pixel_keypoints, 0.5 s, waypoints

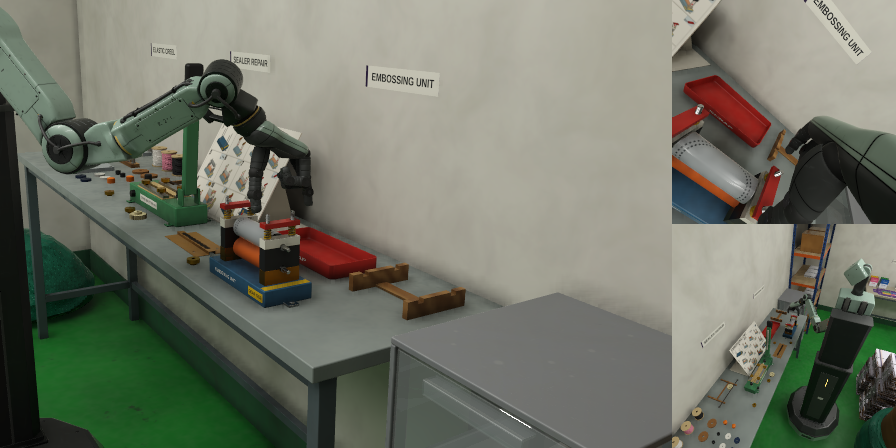R -104 -45 1428, 5 99 16, 84 -13 53, 66, tips 19 -2 148, 20 113 150, 8 53 90, -13 48 79. Base. Camera 534, 3 -96 -26

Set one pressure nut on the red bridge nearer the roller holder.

R440322557433411569459405548t500520500i500479500m500500500r500500500 B500500500
